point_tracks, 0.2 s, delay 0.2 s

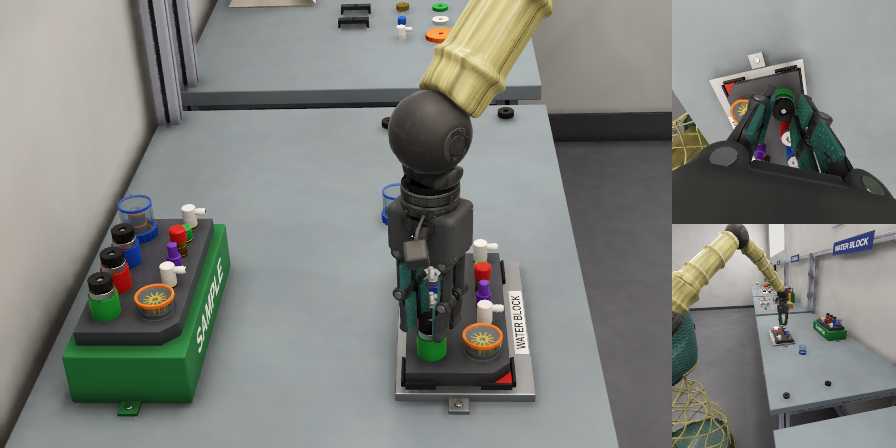R 108 102 1235, 5 85 52, -84 -25 48, 28. Camera 1684, -5 -85 -52
0: (429.4, 222.5, 1.173)
1: (448.5, 318.3, 1.223)
2: (411.3, 306.1, 1.247)

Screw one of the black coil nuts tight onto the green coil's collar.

0: (428.0, 222.4, 1.175)
1: (452.3, 305.6, 1.245)
2: (405.4, 317.8, 1.230)
